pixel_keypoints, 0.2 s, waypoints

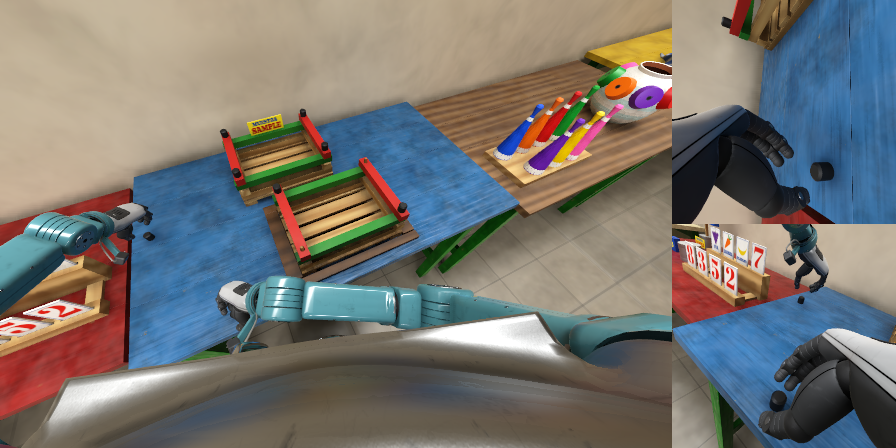R -235 213 512, -33 75 57, -72 -59 37, 37, tips 14 21 124, 22 72 125, 4 73 126. L -566 12 640, -46 37 81, -25 82 -52, 37, tips 15 -21 124, 22 -72 125, 4 -73 126. Base. Camera 609, 0 -53 -85

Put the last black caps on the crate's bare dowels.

R400590504403649506390624501t501503500i500497500m500497499 L291480506297516509309496502t500496500i500502500m500503499
